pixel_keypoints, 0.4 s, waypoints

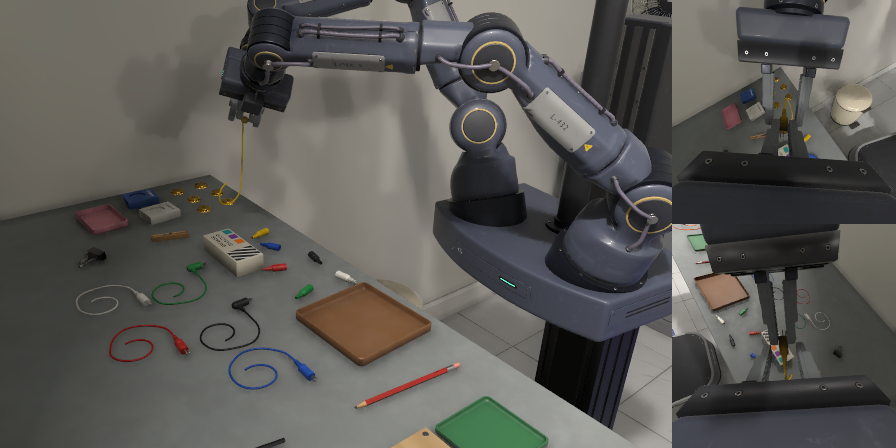R -166 -197 1121, -13 94 -32, -95 -21 -24, 34. L -159 -197 1095, -30 32 90, 95 23 24, 11. Camera 553, 2 -91 -42

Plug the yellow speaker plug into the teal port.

R420255500414341497403335503 L423281500416335499405331501
